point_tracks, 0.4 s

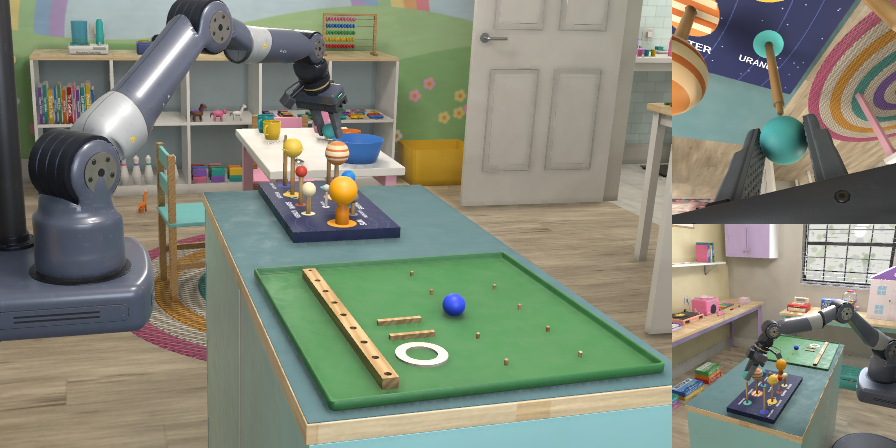R -14 -214 1983, 23 73 64, -84 -19 52, 34. Base. Camera 523, 3 -96 -29
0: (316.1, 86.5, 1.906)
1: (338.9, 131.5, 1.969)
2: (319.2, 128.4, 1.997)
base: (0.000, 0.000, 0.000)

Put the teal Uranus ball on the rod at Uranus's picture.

0: (315.8, 90.4, 1.909)
1: (332.3, 134.2, 1.981)
2: (325.1, 133.0, 1.991)
